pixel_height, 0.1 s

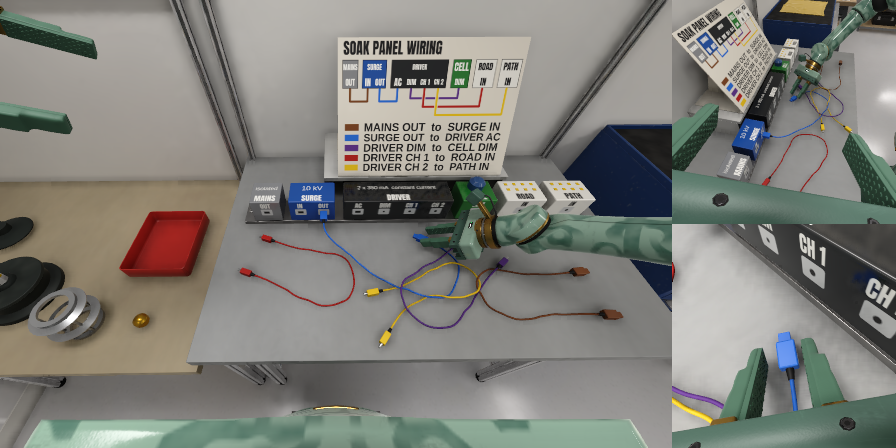R 227 536 379, -66 64 38, 49 0 87, 31. L -287 133 299, 89 39 23, 16 22 -96, 110. Base. Head 0 52. Camera 564, 0 79 62, 100 0 0

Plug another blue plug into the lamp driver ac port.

R426237019500500499500 L067080432 B500500500
